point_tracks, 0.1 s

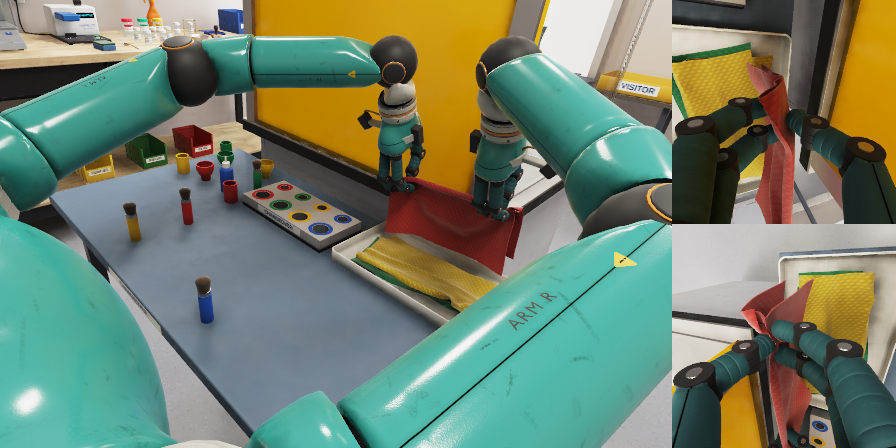R 251 -22 665, 20 68 70, -67 62 -41, 0, tips 0 -16 144, 12 -2 146, -12 -1 144. L 129 -76 786, 20 68 71, 66 -62 41, 1, tips 0 10 144, 12 -13 145, -12 -2 146. Base. Camera 470, 7 -86 -50
0: (501.4, 146.7, 0.580)
1: (499.2, 205.0, 0.669)
2: (492.6, 212.8, 0.661)
3: (0.000, -0.016, 0.144)
4: (0.012, -0.002, 0.146)
5: (-0.012, -0.001, 0.144)
10: (398.8, 127.0, 0.701)
11: (408.1, 178.2, 0.791)
12: (401.3, 184.9, 0.782)
13: (0.000, 0.010, 0.144)
14: (0.012, -0.013, 0.145)
15: (-0.012, -0.002, 0.146)
base: (0.000, 0.000, 0.000)

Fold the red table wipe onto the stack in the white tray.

0: (504.5, 149.3, 0.591)
1: (502.5, 205.4, 0.681)
2: (496.0, 213.2, 0.673)
3: (0.000, -0.013, 0.143)
4: (0.012, -0.006, 0.144)
5: (-0.012, -0.002, 0.144)
10: (402.6, 129.6, 0.713)
11: (412.1, 179.4, 0.802)
12: (405.9, 185.8, 0.794)
13: (0.000, 0.006, 0.142)
15: (-0.012, 0.003, 0.144)
